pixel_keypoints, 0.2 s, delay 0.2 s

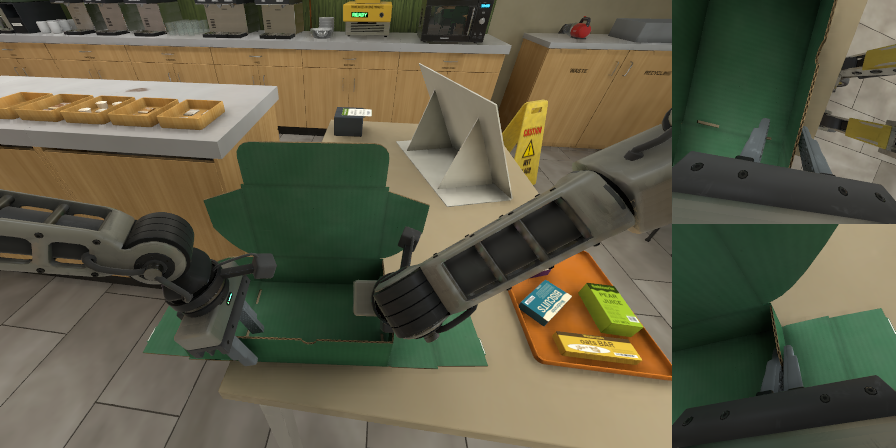R 83 129 507, 2 22 97, 100 2 -3, 2. L -128 179 436, 29 74 61, 0 64 -77, 40. Base. Head 0 40. Camera 1241, 0 -77 -64

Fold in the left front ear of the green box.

R557617517540610514550610514 L322588534367681544372630537 B500500500
